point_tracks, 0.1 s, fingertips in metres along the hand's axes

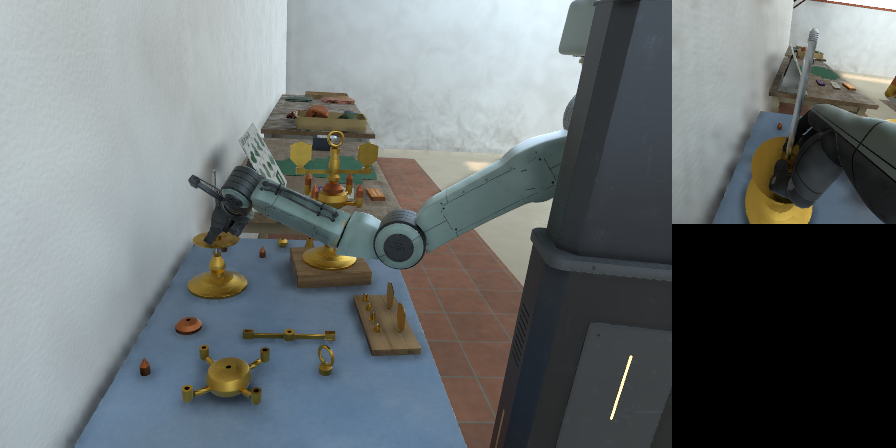R -304 36 1207, -51 75 43, 18 -39 90, 6, tips 25 38 129, 24 74 131, 8 54 76, -13 52 68. Base. Camera 602, 5 -94 -35
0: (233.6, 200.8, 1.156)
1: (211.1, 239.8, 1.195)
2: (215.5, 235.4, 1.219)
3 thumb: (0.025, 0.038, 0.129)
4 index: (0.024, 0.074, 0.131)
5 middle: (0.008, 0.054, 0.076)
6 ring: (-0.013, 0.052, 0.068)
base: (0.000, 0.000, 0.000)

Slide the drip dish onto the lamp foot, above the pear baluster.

0: (233.9, 208.2, 1.162)
1: (212.0, 246.2, 1.204)
2: (215.3, 242.8, 1.222)
3 thumb: (0.026, 0.055, 0.121)
4 index: (0.027, 0.058, 0.123)
5 middle: (0.008, 0.053, 0.077)
